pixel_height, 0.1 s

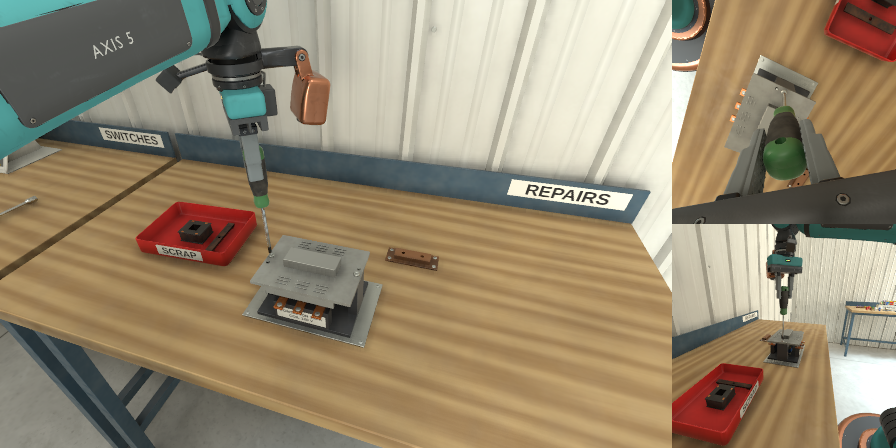R -130 243 483, 0 100 0, -35 0 94, 31. Base. Camera 515, -1 59 81, 100 2 0

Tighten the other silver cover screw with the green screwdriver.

R253166273500435500469 B500500500
